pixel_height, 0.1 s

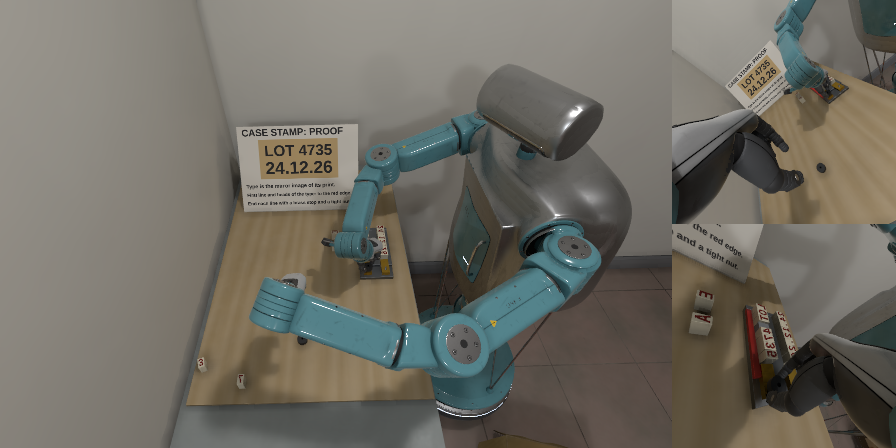R 86 870 668, 0 100 0, 67 0 74, 13, tips 15 27 124, 16 64 126, 7 45 63. L -85 664 389, 2 100 -2, 9 -2 -100, 21, tips 15 -22 125, 15 -72 126, 7 -43 74. Base. Camera 925, -1 72 70, 100 1 0

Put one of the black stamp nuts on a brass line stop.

R368264055500558500487t502509498i501489497m500500500 L299311261500500500499t500500500i500500500m500500500 B500500500
